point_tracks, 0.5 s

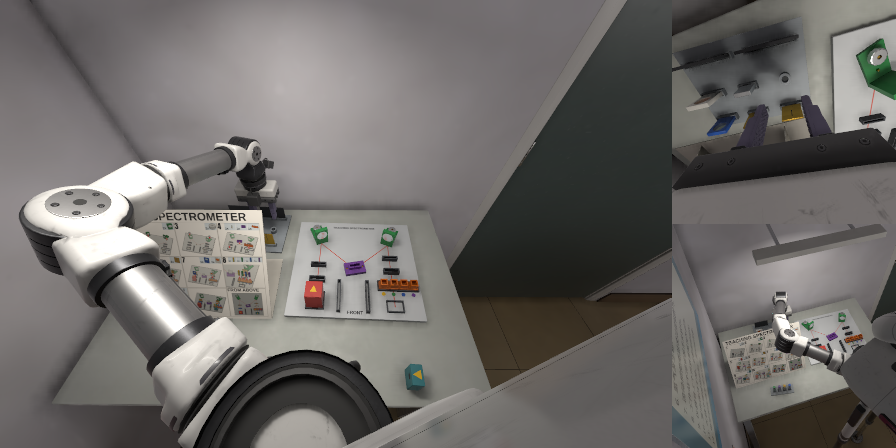R -225 -30 763, 1 67 74, 100 4 -5, 47. Base. Head -20 48. Camera 656, 0 -67 -74
0: (254.4, 183.5, 0.674)
1: (253.7, 213.0, 0.765)
2: (274.6, 213.8, 0.762)
base: (0.000, 0.000, 0.000)
head: (-0.348, 0.836)

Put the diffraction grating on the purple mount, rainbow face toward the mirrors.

0: (236.1, 187.1, 0.708)
1: (237.0, 215.0, 0.798)
2: (257.0, 216.1, 0.795)
head: (-0.350, 0.837)
